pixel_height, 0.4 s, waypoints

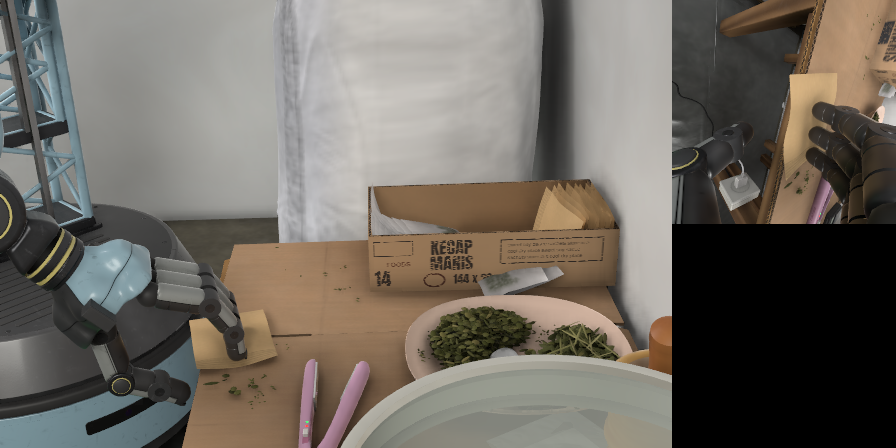R -171 526 843, 67 73 16, 71 -69 16, 63, tips 0 -48 176, 30 39 178, 0 39 178, -30 39 178. Camera 519, -2 41 91, 100 5 0

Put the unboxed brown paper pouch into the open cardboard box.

R191351001502500495466t500519500i500481500m500482500r500482500
